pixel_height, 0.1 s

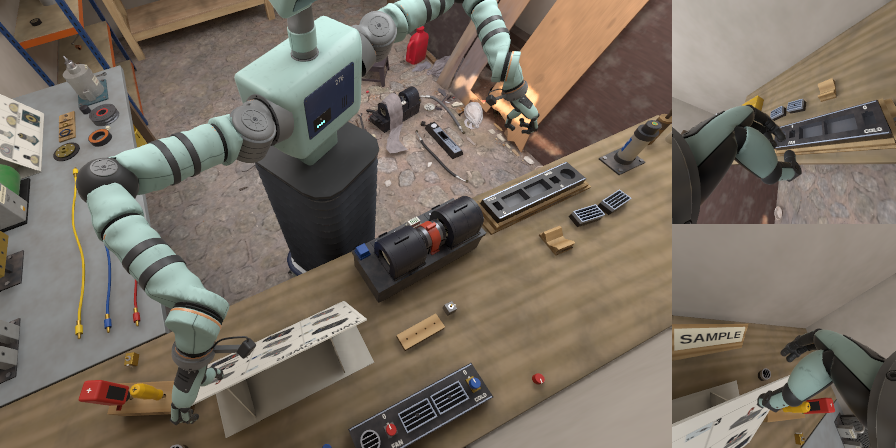R -289 667 73, -2 100 0, -49 -1 -87, 60, tips 13 3 105, 17 76 105, 4 76 105. L 484 752 784, 0 100 0, -86 0 51, 9, tips 14 -24 91, 15 -55 91, 5 -37 62. Base. Camera 992, -7 84 54, 100 8 0

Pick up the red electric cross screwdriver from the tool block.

R181404323500519501499t500500500i500500500m500500500 L516131240500500500501t500500500i500501500m500500500 B500500500
